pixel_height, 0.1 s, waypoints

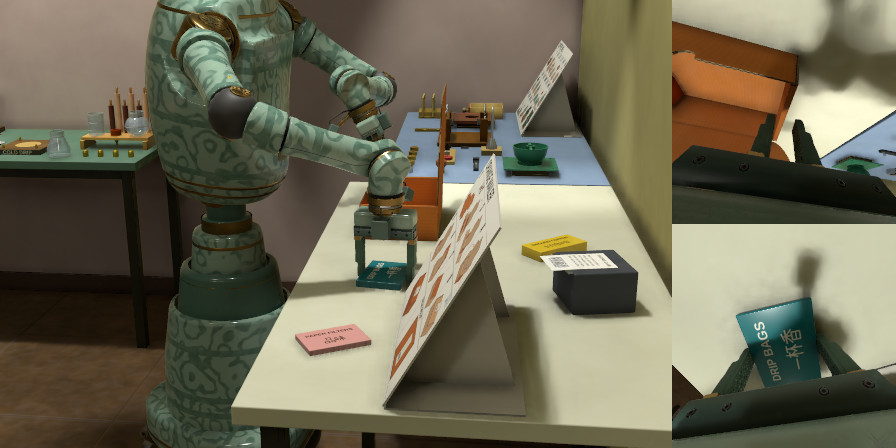R 83 596 1628, 0 100 0, 95 0 -30, 85. L 120 498 2108, 46 89 -7, 15 0 99, 26. Base. Camera 610, -1 29 96, 100 2 0

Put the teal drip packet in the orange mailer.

R385270014500501500497 L390162111500500500500 B500500500
